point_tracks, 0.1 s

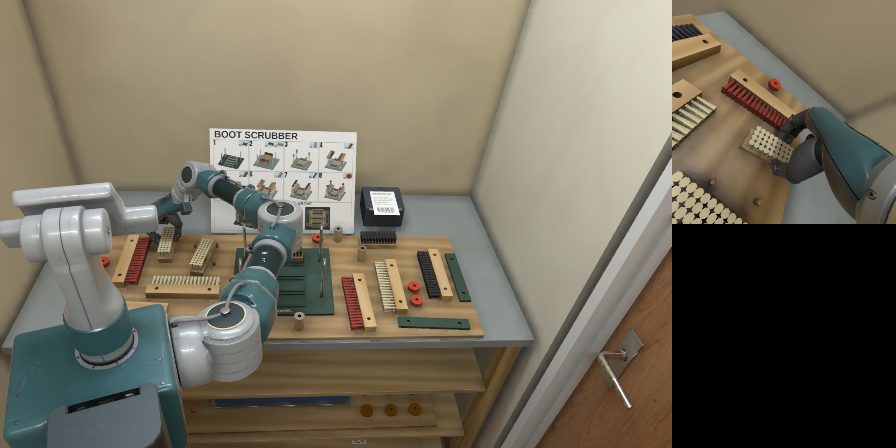R -463 36 1370, -7 76 64, -100 -1 -10, 32, tips 15 23 124, 24 68 125, 6 70 125, -10 40 66, -22 39 60. Base. Camera 996, 7 -76 -64
0: (158.3, 201.5, 1.293)
1: (174.8, 236.4, 1.373)
2: (155.4, 236.3, 1.368)
3: (0.015, 0.023, 0.124)
4: (0.024, 0.068, 0.125)
5: (0.006, 0.070, 0.125)
6: (-0.010, 0.040, 0.066)
7: (-0.022, 0.039, 0.060)
base: (0.000, 0.000, 0.000)

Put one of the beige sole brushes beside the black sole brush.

0: (158.4, 201.5, 1.293)
1: (174.8, 236.4, 1.373)
2: (155.7, 236.3, 1.368)
3: (0.015, 0.023, 0.125)
4: (0.024, 0.067, 0.125)
5: (0.007, 0.070, 0.125)
7: (-0.021, 0.039, 0.060)
